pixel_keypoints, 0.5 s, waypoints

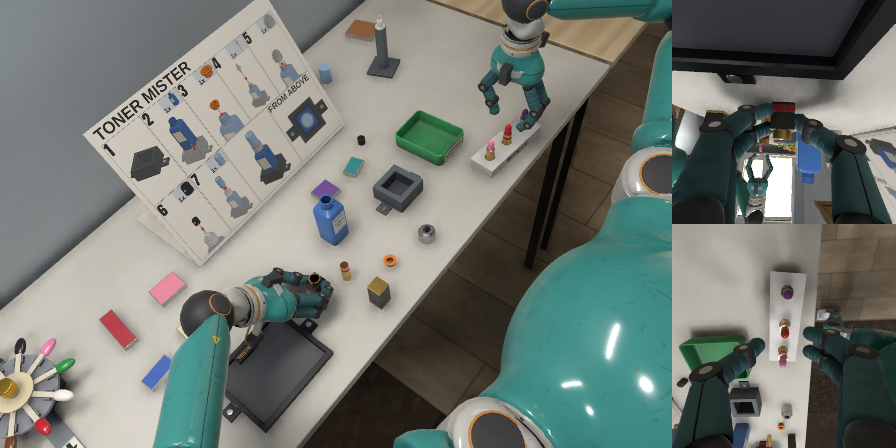R 312 -198 1043, 13 58 81, 76 46 -46, 42, tips 0 -30 146, 12 29 147, -12 29 146. L -40 104 977, 57 -9 82, -75 -47 47, 18, tips 0 17 145, 12 -19 146, -12 -19 146. Base. Camera 1665, -14 -58 -81

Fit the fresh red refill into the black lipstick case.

R676272523657341518681356524t500507500i500495500m500495500 L428612501470585497481596504t500468482i500528487m500527487 B500500500
